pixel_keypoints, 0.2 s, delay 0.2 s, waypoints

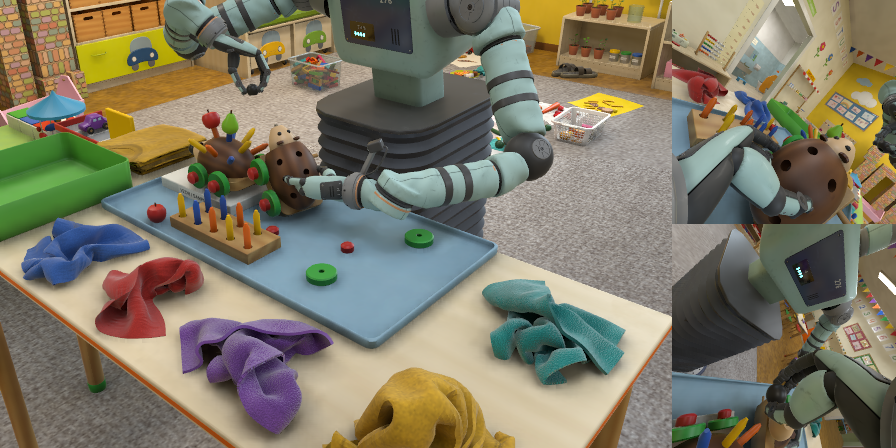R -171 -276 1363, 17 97 18, 98 -18 2, 19, tips 13 24 104, 20 56 106, 5 55 105. L -63 -94 1265, -43 -33 84, 90 -26 35, 35, tips 13 -5 104, 13 -68 105, 5 -38 52. Base. Camera 609, -1 -88 -47

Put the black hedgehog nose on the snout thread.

R408215473421305455433300458t501510497i499494499m500497499 L492451500476420497456427502t504470495i503525495m500500501 B500500500
